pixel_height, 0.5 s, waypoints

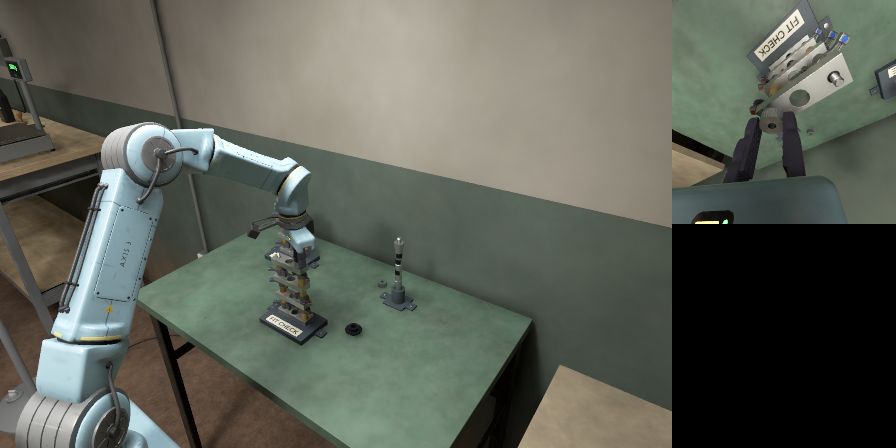R -119 563 905, 0 100 1, -43 -1 90, 25. Base. Camera 767, -2 47 88, 100 5 0

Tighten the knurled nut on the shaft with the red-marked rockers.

R302256204500628502475 B500500500
